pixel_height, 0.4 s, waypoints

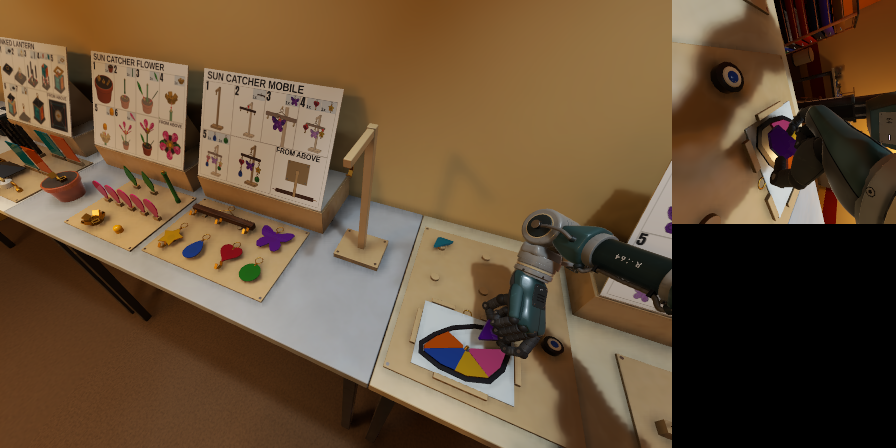R 305 543 246, -48 87 1, 0 2 -100, 22, tips 16 21 106, 17 72 108, 7 45 64, -10 42 58, -22 41 53. Base. Camera 572, 0 70 71, 100 0 0

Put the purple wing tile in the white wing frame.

R487333028500509502485t500503499i500496499m500500500r500500500l500500500 B500500500
